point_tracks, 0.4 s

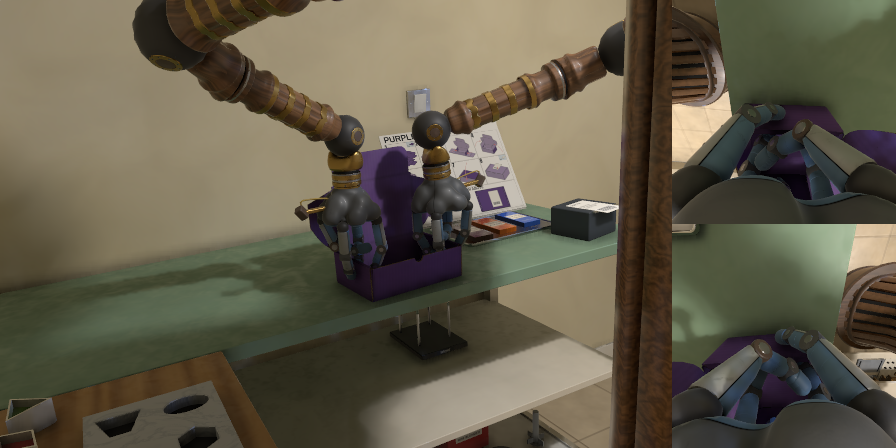R 253 66 1277, 18 94 29, -36 34 -87, 0, tips 0 29 118, 4 -8 177, -1 26 178, -27 2 182. L 34 97 1190, 7 97 25, -97 0 25, 0, tips 0 -35 122, 11 -1 179, -4 -32 182, -33 -6 183. Base. Camera 1299, -9 -96 -25
0: (439.9, 201.8, 1.242)
1: (447.4, 250.5, 1.285)
2: (445.7, 253.9, 1.268)
3: (0.000, 0.029, 0.118)
4: (0.004, -0.008, 0.177)
5: (-0.001, 0.026, 0.178)
6: (-0.027, 0.002, 0.182)
10: (347.8, 213.8, 1.160)
11: (346.6, 268.7, 1.193)
12: (355.8, 268.9, 1.188)
13: (0.000, -0.035, 0.122)
14: (0.011, -0.001, 0.179)
15: (-0.004, -0.032, 0.182)
16: (-0.033, -0.006, 0.183)
base: (0.000, 0.000, 0.000)

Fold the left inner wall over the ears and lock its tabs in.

0: (440.5, 202.7, 1.243)
1: (448.3, 251.2, 1.286)
2: (446.6, 254.6, 1.269)
3: (0.000, 0.028, 0.123)
4: (0.002, -0.007, 0.176)
5: (-0.001, 0.027, 0.178)
6: (-0.020, 0.000, 0.179)
10: (347.6, 215.4, 1.160)
11: (345.9, 270.5, 1.192)
12: (355.1, 270.7, 1.187)
13: (0.000, -0.034, 0.121)
14: (0.019, -0.001, 0.180)
15: (-0.004, -0.040, 0.181)
16: (-0.043, -0.006, 0.183)
